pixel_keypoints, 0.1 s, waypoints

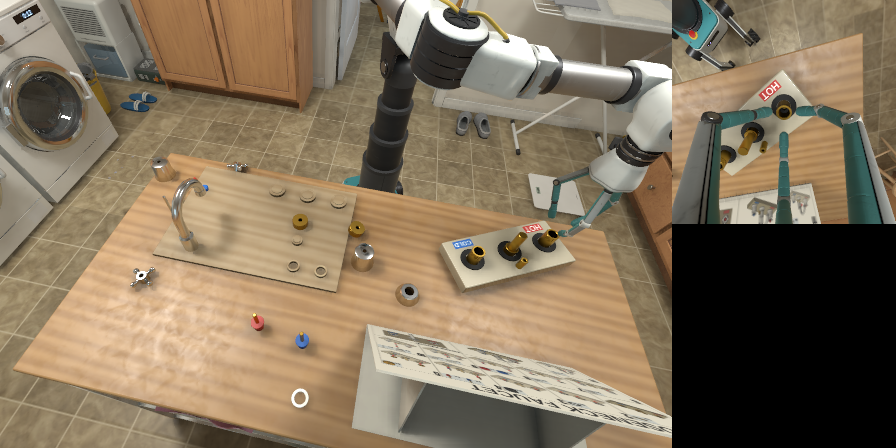R 518 -2 756, -5 58 81, 57 68 -46, 42, tips 0 -27 199, 24 14 199, -24 14 199. Base. Camera 698, 5 -59 -81

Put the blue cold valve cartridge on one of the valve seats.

R761444502714485499736510504t500500500i500500500m500500500 B496506575
